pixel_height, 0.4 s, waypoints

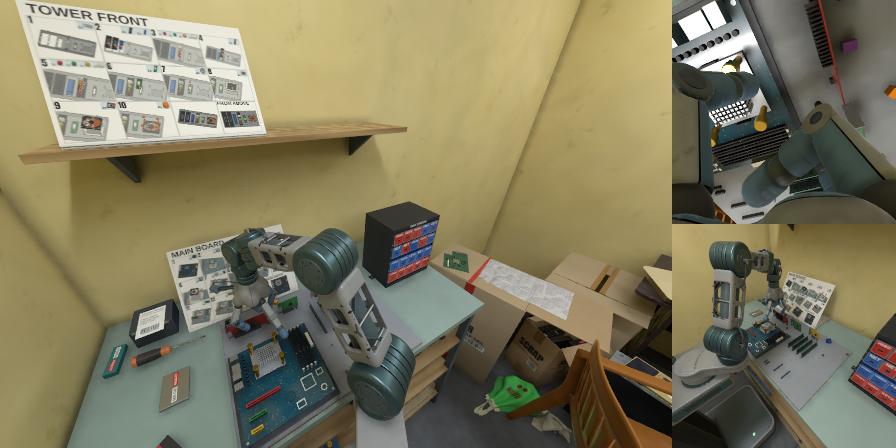R -249 603 483, 1 100 0, 59 0 81, 63, tips 0 -41 158, -24 0 98, 0 41 157, -126 0 136. Base. Camera 738, 0 48 88, 100 0 0

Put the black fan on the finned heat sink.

R228311087501556501501t500500500i500500501m500500500r500500501
